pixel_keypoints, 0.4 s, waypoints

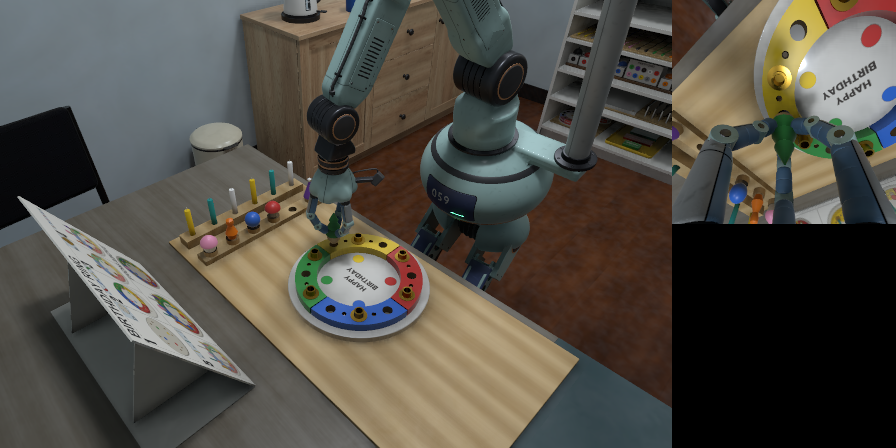R -5 6 1032, 0 78 63, -39 58 -72, 19, tips 0 -18 146, 15 9 146, -15 9 146. Base. Camera 744, 0 -78 -63

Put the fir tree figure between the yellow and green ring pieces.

R496435502498500496494510507t500508496i490494495m510494495
